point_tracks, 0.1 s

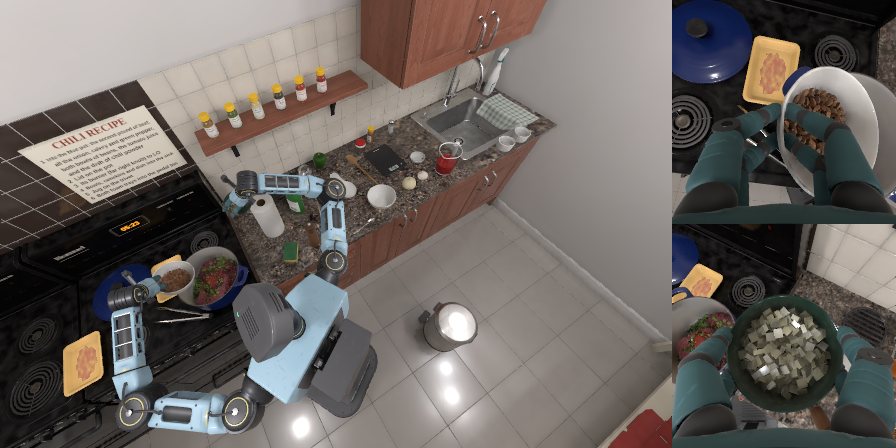R -389 -89 1075, -45 21 87, 50 -75 43, 103, tips 19 -59 132, 19 61 131, -19 57 132, -19 -55 131. L -689 239 1030, -23 6 97, 76 -61 22, 0, tips 19 6 130, 19 -9 130, -19 -10 130, -19 4 130. Base. Camera 1186, -7 -53 -85
0: (242.0, 191.5, 0.970)
1: (227.3, 212.1, 1.048)
2: (247.5, 189.9, 1.101)
3: (0.019, -0.059, 0.132)
4: (0.019, 0.061, 0.131)
5: (-0.019, 0.057, 0.132)
6: (-0.019, -0.055, 0.131)
10: (140.4, 291.1, 0.914)
11: (157.6, 283.6, 1.033)
12: (152.9, 287.0, 1.028)
13: (0.019, 0.006, 0.130)
14: (0.019, -0.009, 0.130)
15: (-0.019, -0.010, 0.130)
16: (-0.019, 0.004, 0.130)
base: (0.000, 0.000, 0.000)

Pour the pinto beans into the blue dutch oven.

0: (242.2, 191.4, 0.969)
1: (228.6, 210.6, 1.050)
2: (246.4, 191.1, 1.097)
3: (0.017, -0.024, 0.134)
4: (0.022, 0.005, 0.128)
5: (-0.016, 0.011, 0.130)
6: (-0.016, -0.016, 0.130)
10: (143.8, 282.3, 0.915)
11: (157.0, 279.2, 1.030)
12: (151.4, 281.9, 1.023)
13: (0.020, -0.019, 0.112)
14: (0.018, 0.028, 0.102)
15: (-0.020, 0.020, 0.111)
16: (-0.020, -0.025, 0.111)
